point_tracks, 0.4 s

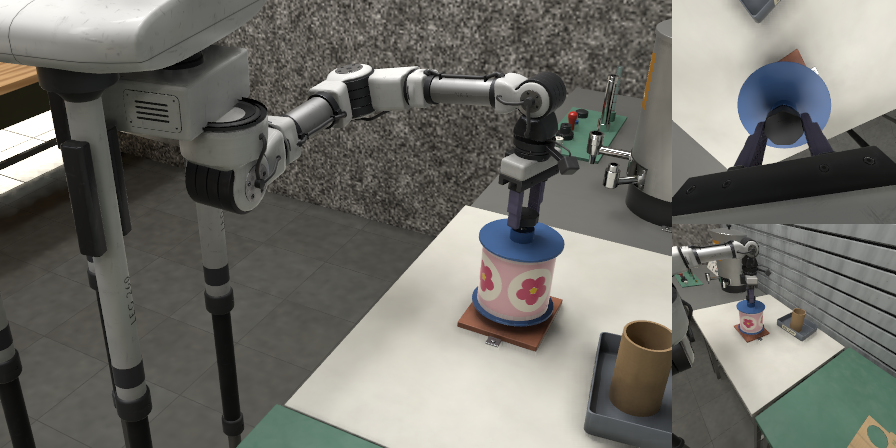R 331 -15 1362, 0 87 49, -74 33 -58, 47. Base. Camera 867, 0 -87 -49
0: (531.3, 152.5, 1.303)
1: (533.8, 208.7, 1.382)
2: (511.2, 221.0, 1.343)
base: (0.000, 0.000, 0.000)

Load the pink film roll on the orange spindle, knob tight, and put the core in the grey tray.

0: (532.4, 154.6, 1.306)
1: (539.9, 218.6, 1.359)
2: (507.1, 215.4, 1.369)
